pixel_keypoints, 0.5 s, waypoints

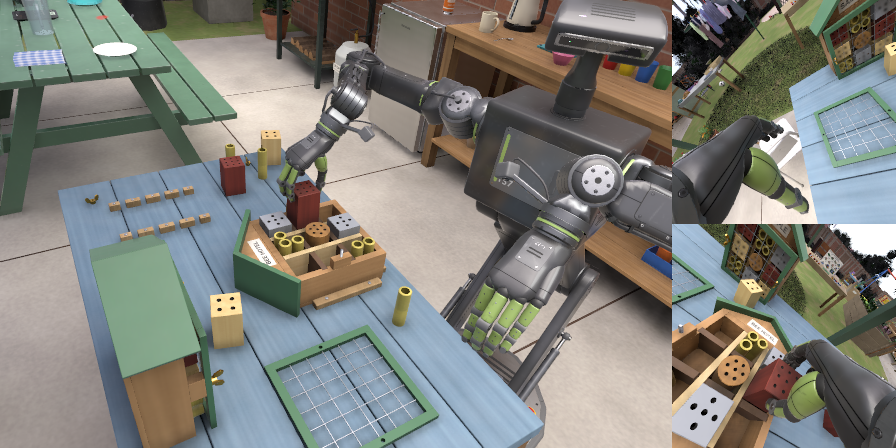R -71 -73 1110, -9 80 60, -84 25 -47, 51, tips 18 16 125, 21 82 126, 4 82 126, -10 40 66, -21 39 60. L 226 132 697, -8 80 60, 72 -37 59, 96, tips 15 12 123, 21 -106 124, 4 -106 125, -13 -107 122, -28 -104 102. Base. Camera 771, 8 -80 -60

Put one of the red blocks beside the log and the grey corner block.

R471391509479456506457465512t500511499i500493500m500495499r500500499l500500499 L682541500 B500500500
